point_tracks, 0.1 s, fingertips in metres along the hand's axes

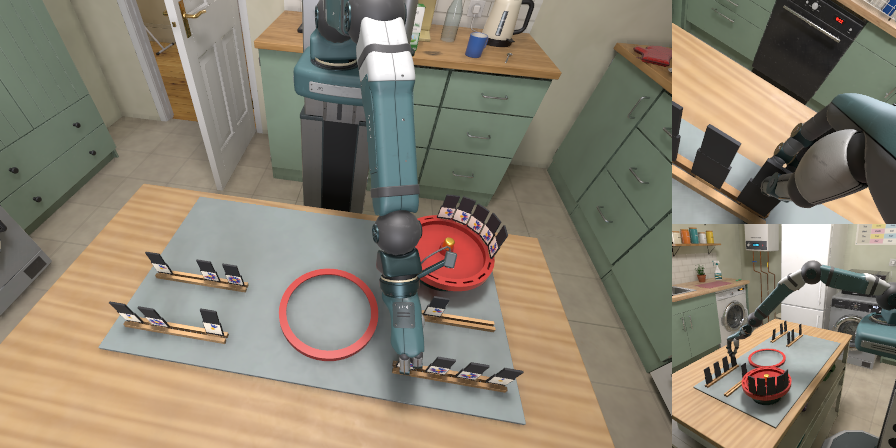R 138 238 592, 20 70 68, -15 71 -69, 2, tips 15 39 125, 21 56 125, 4 55 126. Base. Camera 1479, 5 -69 -72
0: (408.4, 321.5, 0.511)
1: (411.7, 348.9, 0.600)
2: (411.9, 360.9, 0.585)
3 thumb: (0.015, 0.039, 0.125)
4 index: (0.021, 0.056, 0.125)
5 middle: (0.004, 0.055, 0.126)
base: (0.000, 0.000, 0.000)

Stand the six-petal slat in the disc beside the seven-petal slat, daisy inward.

0: (407.9, 321.0, 0.509)
1: (411.5, 349.0, 0.598)
2: (411.6, 359.9, 0.584)
3 thumb: (0.015, 0.041, 0.124)
4 index: (0.021, 0.051, 0.125)
5 middle: (0.004, 0.054, 0.125)
